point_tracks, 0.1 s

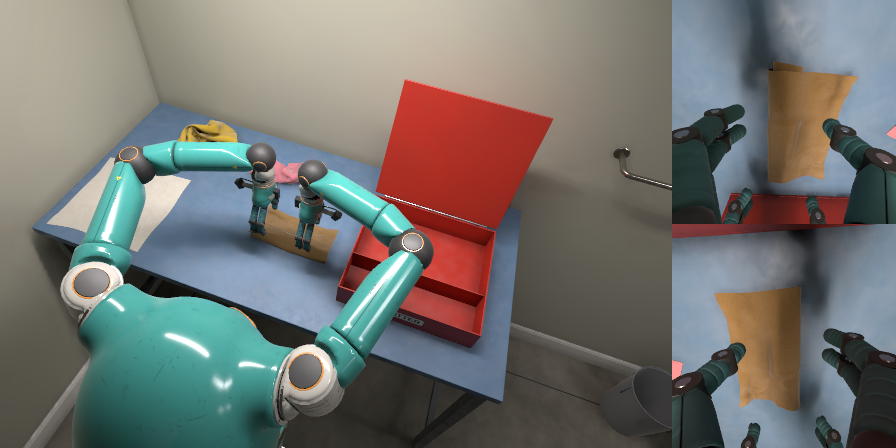R -71 25 1177, -7 61 79, -34 73 -59, 81, tips 0 -50 145, 12 48 147, -12 49 147. L -197 -19 1197, -7 61 79, 34 -73 59, 81, tips 0 50 146, 12 -48 147, -12 -48 147. Base. Camera 1053, 7 -60 -79
0: (310.8, 204.5, 1.083)
1: (316.3, 218.9, 1.207)
2: (303.0, 245.5, 1.148)
3: (0.000, -0.050, 0.145)
4: (0.012, 0.048, 0.147)
5: (-0.012, 0.049, 0.147)
10: (263.5, 188.2, 1.102)
11: (273.9, 204.2, 1.227)
12: (258.4, 229.5, 1.167)
13: (0.000, 0.050, 0.146)
14: (0.012, -0.048, 0.147)
15: (-0.012, -0.048, 0.147)
base: (0.000, 0.000, 0.000)

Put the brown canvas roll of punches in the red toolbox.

0: (309.7, 205.5, 1.078)
1: (315.3, 219.7, 1.203)
2: (301.8, 246.6, 1.143)
4: (0.012, 0.049, 0.147)
10: (262.5, 189.4, 1.097)
11: (273.2, 205.0, 1.222)
12: (257.5, 230.8, 1.162)
13: (0.000, 0.050, 0.145)
14: (0.012, -0.049, 0.147)
15: (-0.012, -0.049, 0.147)
